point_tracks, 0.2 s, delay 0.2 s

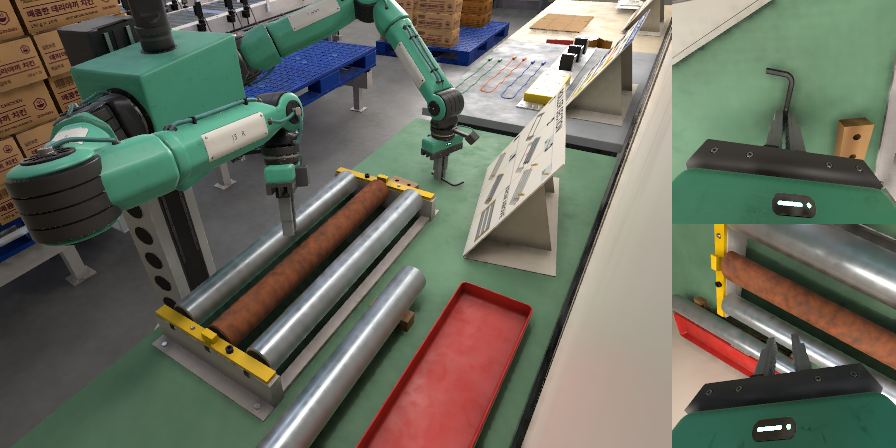R -87 6 837, 8 96 25, 6 -26 96, 22. L 296 -141 1271, 6 80 59, -85 36 -39, 6. Base. Camera 1517, -6 -80 -59
0: (281.5, 162.3, 0.807)
1: (286.9, 229.1, 0.817)
2: (290.5, 223.2, 0.857)
10: (441.9, 135.0, 1.199)
11: (435.2, 175.1, 1.266)
12: (442.0, 172.2, 1.276)
base: (0.000, 0.000, 0.000)

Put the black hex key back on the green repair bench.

0: (265.8, 192.6, 0.736)
1: (253.2, 258.1, 0.776)
2: (273.9, 252.2, 0.801)
10: (441.5, 137.5, 1.203)
11: (435.7, 177.0, 1.270)
12: (441.0, 174.8, 1.278)
